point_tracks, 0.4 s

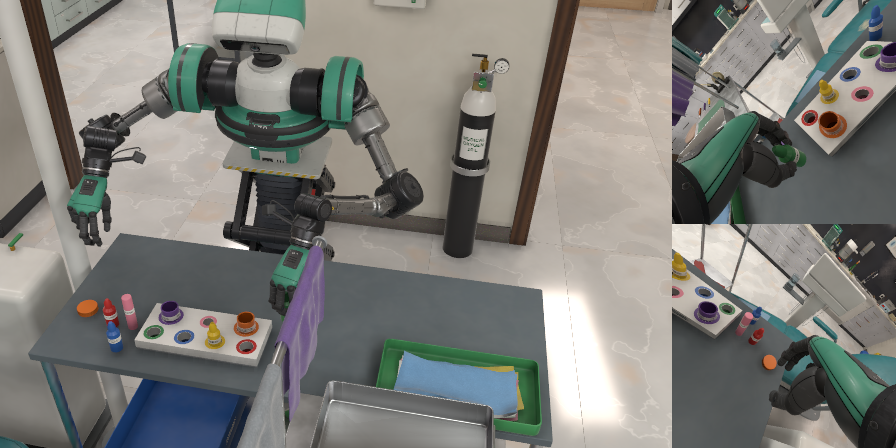R -552 23 1580, -1 81 59, -20 57 -79, 40, tips 15 19 125, 24 74 125, 6 75 125, -10 40 66, -21 39 59. L -108 173 1469, 0 81 59, 44 -53 73, 21, tips 15 -28 124, 23 -64 125, 6 -63 125, -10 -42 56, -22 -42 51. Base. Camera 1115, 1 -81 -59
0: (89.7, 189.9, 1.509)
1: (106.0, 225.3, 1.604)
2: (93.8, 240.3, 1.556)
3: (0.015, 0.019, 0.125)
4: (0.024, 0.074, 0.125)
5: (0.006, 0.075, 0.125)
6: (-0.010, 0.040, 0.066)
7: (-0.021, 0.039, 0.059)
10: (283.1, 259.6, 1.398)
11: (290.0, 296.7, 1.484)
12: (280.7, 308.2, 1.454)
13: (0.015, -0.028, 0.124)
14: (0.023, -0.064, 0.125)
15: (0.006, -0.063, 0.125)
16: (-0.010, -0.042, 0.056)
17: (-0.022, -0.042, 0.051)
base: (0.000, 0.000, 0.000)

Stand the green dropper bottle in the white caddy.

0: (89.6, 189.9, 1.509)
1: (105.9, 225.4, 1.604)
2: (93.8, 240.3, 1.556)
4: (0.024, 0.075, 0.125)
6: (-0.010, 0.041, 0.066)
7: (-0.021, 0.039, 0.060)
10: (256.8, 250.3, 1.397)
11: (263.9, 290.2, 1.477)
12: (256.7, 297.1, 1.459)
13: (0.016, -0.037, 0.122)
14: (0.023, -0.060, 0.124)
15: (0.006, -0.057, 0.123)
16: (-0.011, -0.043, 0.056)
17: (-0.021, -0.041, 0.051)
